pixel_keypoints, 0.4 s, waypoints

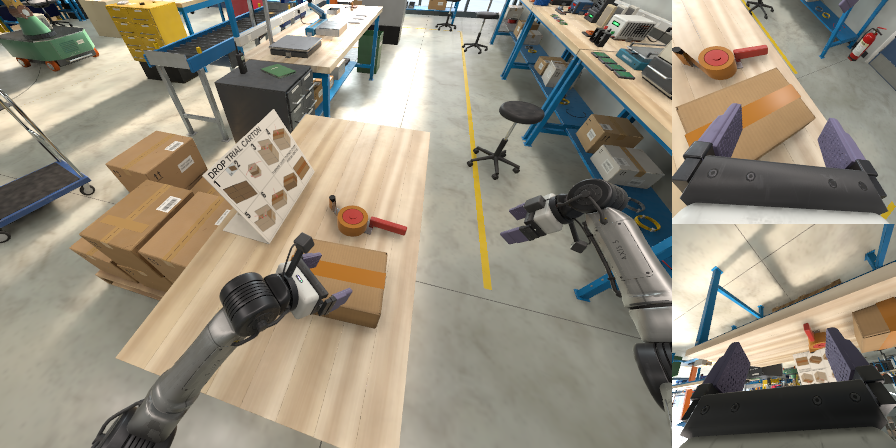R 483 2 672, -41 33 85, -59 62 -52, 94. L -17 112 515, 69 -8 72, 61 61 -51, 94. Base. Head -12 50. Camera 705, 0 -64 -77

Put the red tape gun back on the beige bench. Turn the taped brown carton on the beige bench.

R682458490637466489641519493 L448608470510616501472566499 B500500500 E500500
